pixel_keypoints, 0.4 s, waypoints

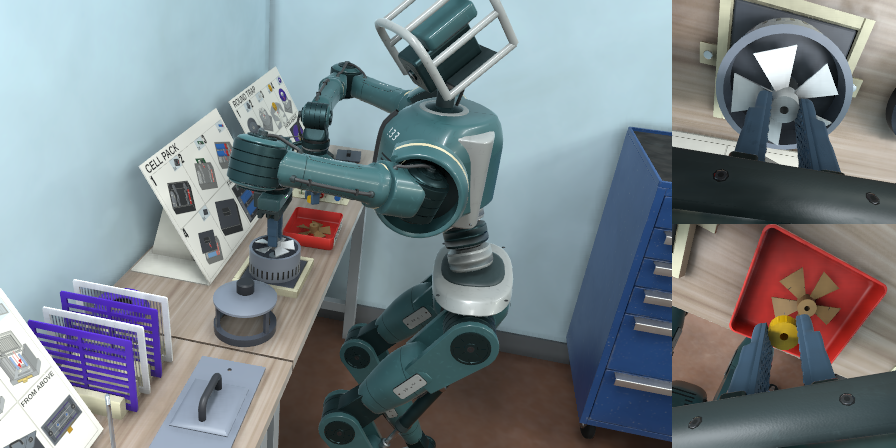R -59 -67 1596, -7 88 46, -46 -44 77, 22. L -137 32 1442, -6 89 46, -21 44 -87, 21. Base. Camera 807, 7 -88 -47

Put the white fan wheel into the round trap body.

R478391500477460505474456495 L439460507437535513439529500 B500500500
